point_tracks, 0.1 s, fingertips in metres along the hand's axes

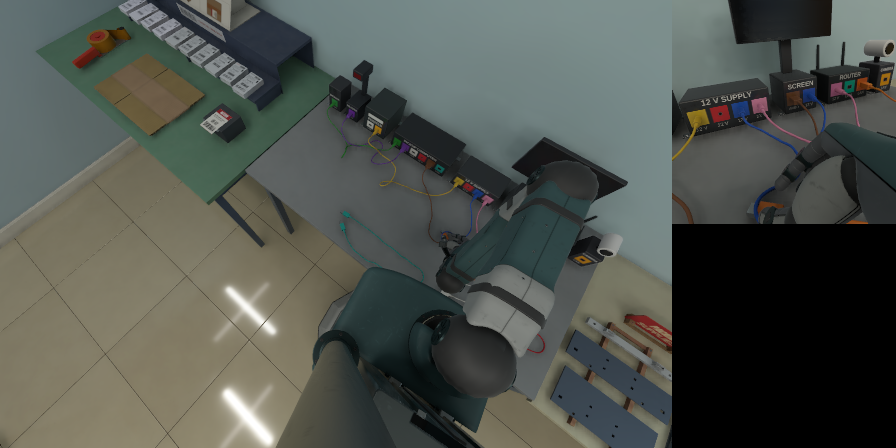R 409 46 922, -13 -39 91, 98 -17 7, 11, tips 15 29 124, 15 65 126, 7 44 74. Base. Head 31 69. Camera 903, 0 -36 -93
0: (468.8, 252.5, 0.813)
1: (444.5, 236.6, 0.921)
2: (452.5, 235.2, 0.923)
3 thumb: (0.015, 0.029, 0.124)
4 index: (0.015, 0.065, 0.126)
5 middle: (0.007, 0.044, 0.074)
base: (0.000, 0.000, 0.000)
head: (0.547, 1.200)

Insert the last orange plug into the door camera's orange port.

0: (468.1, 253.0, 0.815)
1: (443.8, 237.2, 0.923)
2: (452.0, 235.7, 0.925)
